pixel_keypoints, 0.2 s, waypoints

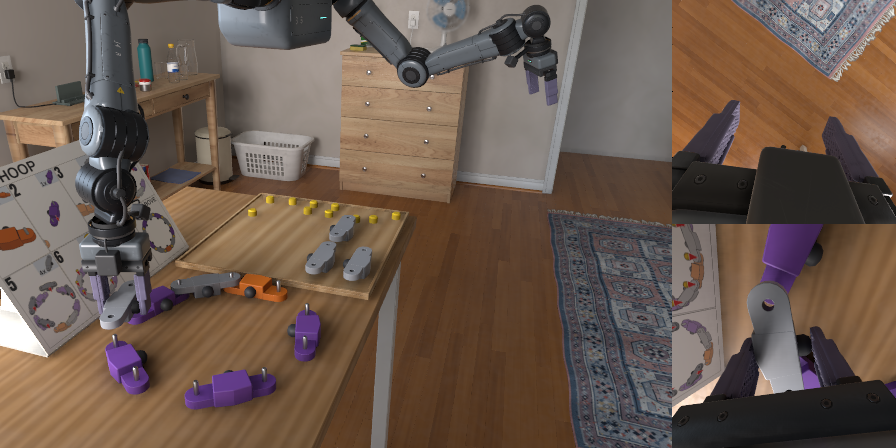R -350 133 924, -2 92 40, 100 1 2, 56. L 584 -367 1575, 29 80 53, 18 50 -85, 94. Base. Camera 561, 2 -92 -40

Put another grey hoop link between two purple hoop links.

R281533509272629507310629507 L700245501714315500694297500 B500500500
